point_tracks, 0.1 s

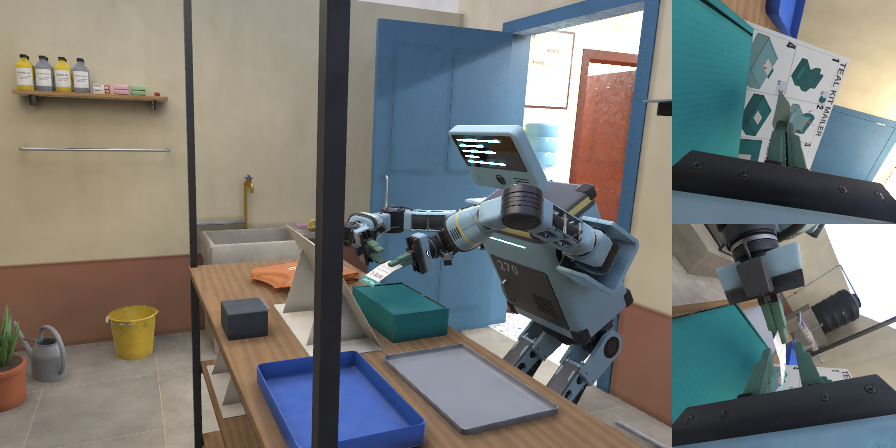R 136 97 1536, 41 29 -86, -22 -89 -40, 30. L 167 121 1480, -86 36 -36, -26 -92 -28, 0. Base. Camera 560, 3 -98 -18
0: (361.9, 242.0, 1.639)
1: (381.5, 262.1, 1.546)
2: (378.5, 247.8, 1.526)
10: (425.4, 249.2, 1.523)
11: (391.6, 261.5, 1.477)
12: (393.2, 267.8, 1.483)
base: (0.000, 0.000, 0.000)

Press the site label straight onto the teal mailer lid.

0: (363.5, 231.6, 1.622)
1: (380.8, 259.5, 1.546)
2: (379.7, 247.0, 1.516)
10: (431.6, 252.1, 1.531)
11: (397.8, 264.2, 1.488)
12: (399.3, 270.4, 1.494)
